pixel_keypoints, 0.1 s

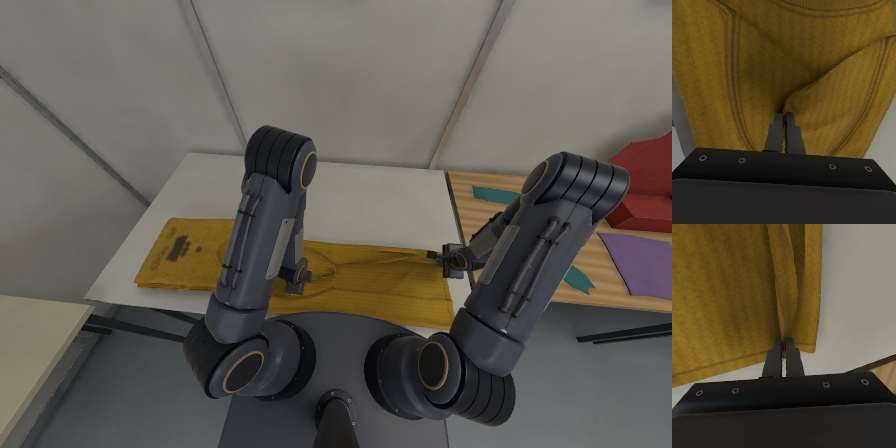R 387 146 831, 3 25 97, 9 -97 24, 5. L -120 198 789, 2 38 93, 9 -92 38, 4. Base. Head 6 56. Camera 795, 0 -56 -83

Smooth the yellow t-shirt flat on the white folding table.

R618556496603561499602556495 L459575496466576499465591495 B500500500
